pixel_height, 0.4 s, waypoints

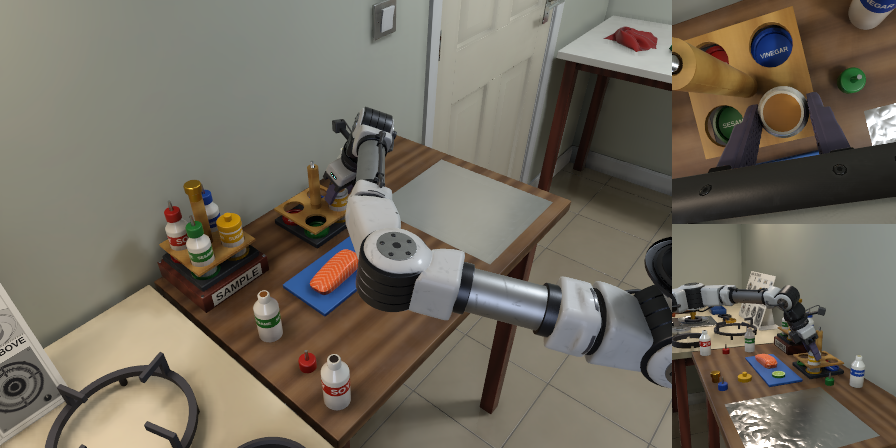R -28 656 950, -33 88 34, 73 0 69, 43. Base. Camera 735, -3 62 79, 100 5 0

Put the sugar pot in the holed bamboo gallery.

R338193078500500500511
